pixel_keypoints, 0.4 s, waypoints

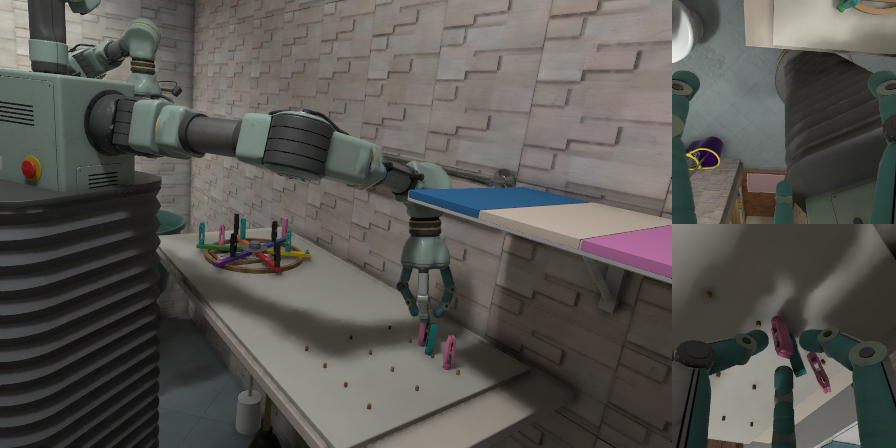R 172 168 864, 3 99 12, 70 6 -71, 32, tips 0 -24 146, 20 12 146, -21 12 146. L -518 -247 1211, -10 96 25, 93 18 -33, 142, tips 0 82 147, 71 -41 147, -71 -41 147. Base. Camera 1279, 10 -96 -25

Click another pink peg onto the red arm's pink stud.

R586552504t500500500i500500500m500500500 L308292500 B500500500
